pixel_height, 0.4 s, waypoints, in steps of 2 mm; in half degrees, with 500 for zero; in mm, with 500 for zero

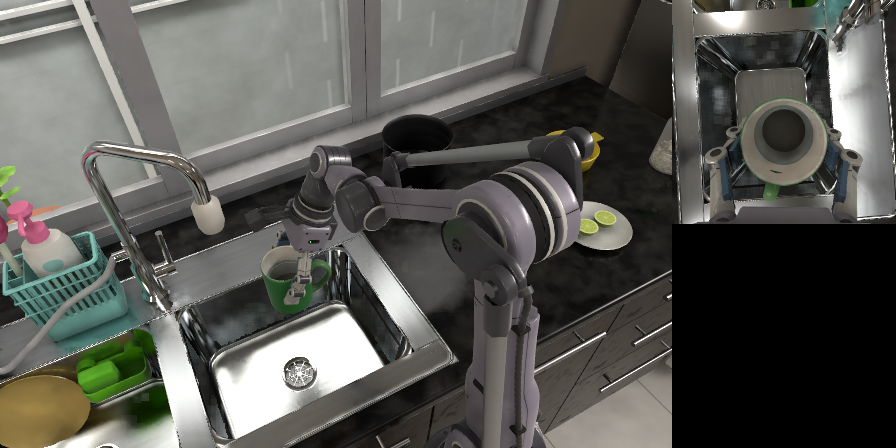R -129 657 520, -39 91 -15, -36 0 93, 78. Camera 1616, -4 71 70, 100 6 0

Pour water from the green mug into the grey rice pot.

R309241494500532500490
